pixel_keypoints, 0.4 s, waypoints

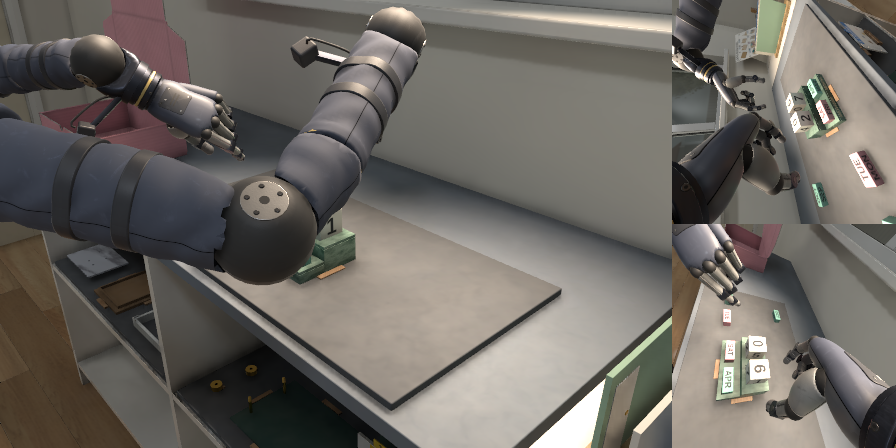R 13 -84 881, -12 90 41, -16 -43 89, 42, tips 15 8 124, 15 85 125, 6 43 74, -10 40 66, -21 39 60. L -180 -115 971, 38 41 83, -85 -21 49, 32, tips 15 -14 124, 15 -79 126, 6 -43 74, -10 -40 65, -22 -39 59. Camera 487, -2 -90 -44

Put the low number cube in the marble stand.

R519289500511423502504403498t500500500i500500500m500500499r500500500l499500499 L325281526344360518373364524t500500500i500499500m500500501r500500501l501500500
